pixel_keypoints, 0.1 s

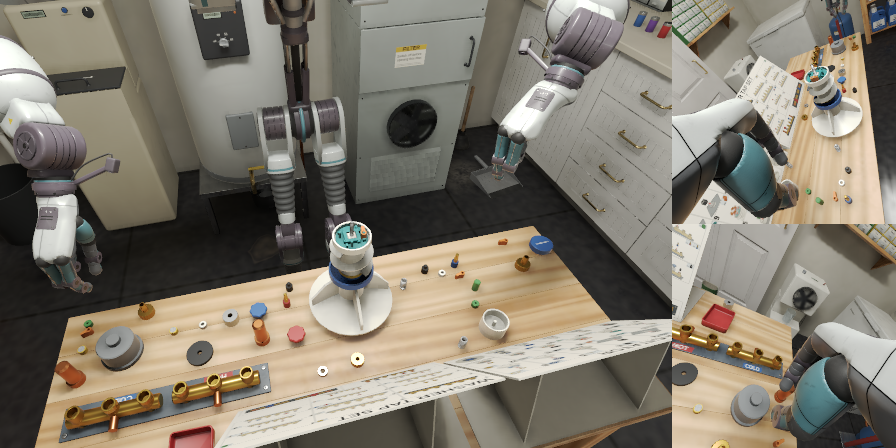R -485 103 780, 4 71 70, -5 70 -71, 10, tips 21 37 152, 24 79 154, 8 54 92. L 345 -116 803, 2 70 71, 68 -53 50, 15, tips 21 -33 153, 23 -83 155, 9 -54 93. Camera 835, -2 -70 -72

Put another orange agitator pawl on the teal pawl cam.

R220528521257578521245600516t501496501i499505501m500500501 L696334509680408507673418512t501500500i500500500m500500500
